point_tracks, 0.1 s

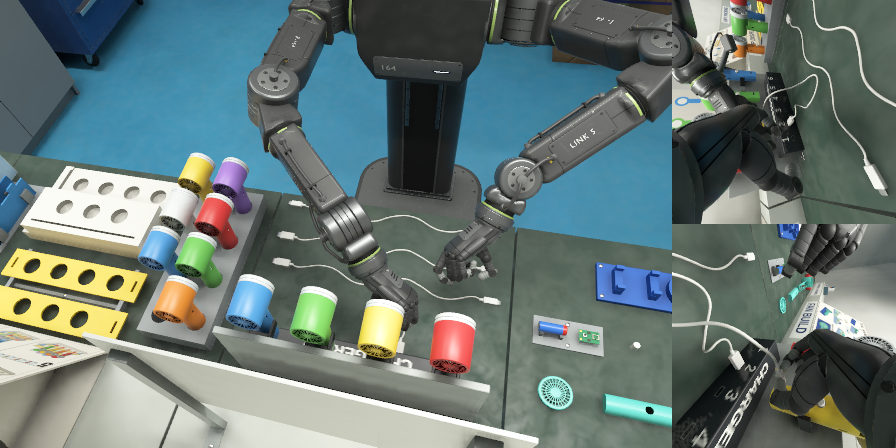R 95 178 821, -9 95 31, 97 16 -21, 5, tips 13 24 92, 16 44 92, 6 38 52, -8 37 46, -18 35 42. L 229 105 863, 17 94 29, 98 -18 0, 27, tips 13 -12 91, 13 -67 91, 5 -37 62, -8 -34 56, -18 -33 50. Base. Camera 1701, -10 -54 -83
0: (401.5, 263.6, 0.784)
1: (384.7, 328.5, 0.824)
2: (399.5, 331.6, 0.818)
3: (0.013, 0.024, 0.092)
4: (0.016, 0.044, 0.092)
5: (0.006, 0.038, 0.052)
6: (-0.008, 0.037, 0.046)
7: (-0.018, 0.035, 0.042)
10: (459.0, 218.0, 0.829)
11: (478.8, 280.4, 0.863)
12: (452.4, 285.1, 0.863)
13: (0.013, -0.012, 0.091)
14: (0.013, -0.067, 0.091)
15: (0.005, -0.037, 0.062)
16: (-0.008, -0.034, 0.056)
17: (-0.018, -0.033, 0.050)
base: (0.000, 0.000, 0.000)

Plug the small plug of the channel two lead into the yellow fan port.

0: (399.3, 268.9, 0.780)
1: (383.4, 334.9, 0.816)
2: (395.4, 337.3, 0.812)
3: (0.012, 0.029, 0.086)
4: (0.019, 0.029, 0.080)
10: (458.6, 218.1, 0.829)
11: (478.5, 280.5, 0.863)
12: (452.1, 285.2, 0.863)
14: (0.013, -0.068, 0.091)
15: (0.005, -0.036, 0.062)
